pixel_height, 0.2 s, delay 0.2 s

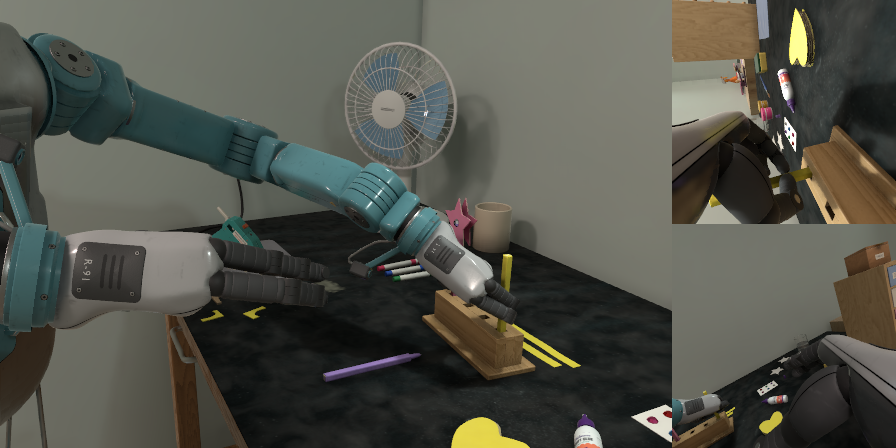R -68 174 433, 47 42 77, 88 -15 -46, 96, tips 15 -12 123, 21 106 124, 4 106 125. L 212 329 697, 71 66 25, -35 2 94, 0, tips 18 -35 106, 19 -54 108, 7 -44 66. Camera 402, 0 29 96, 100 0 0

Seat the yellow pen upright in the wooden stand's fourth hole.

R247278228 L502315072500500500501t500502500i500499500m500500499
